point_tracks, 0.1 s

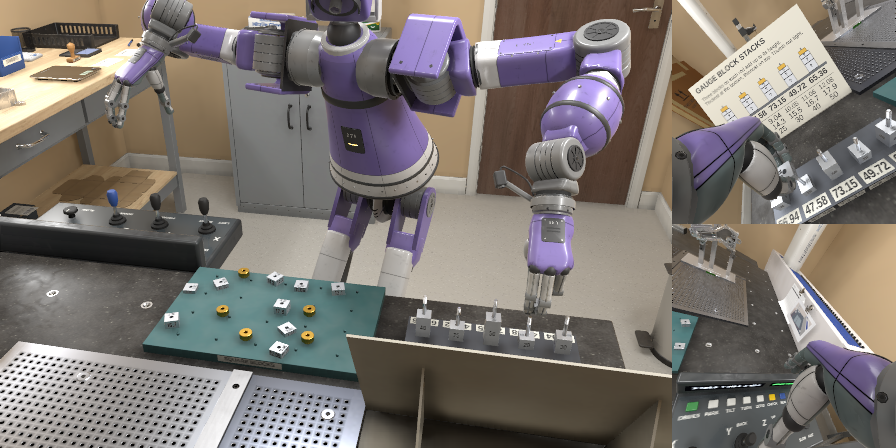R -403 -228 1294, 1 88 48, -73 34 -59, 96, tips 15 -12 123, 21 106 124, 4 106 125, -13 107 122. L 311 120 972, 1 88 48, 18 -48 86, 19, tips 14 -31 125, 23 -65 125, 6 -65 125, -11 -43 56. Camera 695, -1 -87 -48
0: (133.5, 57.0, 1.236)
1: (167.8, 108.3, 1.329)
2: (117.2, 121.1, 1.260)
3: (0.015, -0.012, 0.123)
4: (0.021, 0.106, 0.124)
5: (0.004, 0.106, 0.125)
6: (-0.013, 0.107, 0.122)
10: (544.1, 233.3, 0.914)
11: (531.0, 292.1, 0.989)
12: (533.3, 306.7, 0.955)
13: (0.014, -0.031, 0.125)
14: (0.023, -0.065, 0.125)
15: (0.006, -0.065, 0.125)
16: (-0.011, -0.043, 0.056)

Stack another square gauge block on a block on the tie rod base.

0: (133.5, 57.0, 1.237)
1: (167.8, 108.3, 1.329)
2: (117.2, 121.0, 1.260)
10: (543.8, 235.8, 0.916)
11: (531.4, 297.0, 0.984)
12: (532.8, 306.2, 0.963)
13: (0.015, -0.044, 0.121)
14: (0.023, -0.059, 0.123)
15: (0.005, -0.058, 0.122)
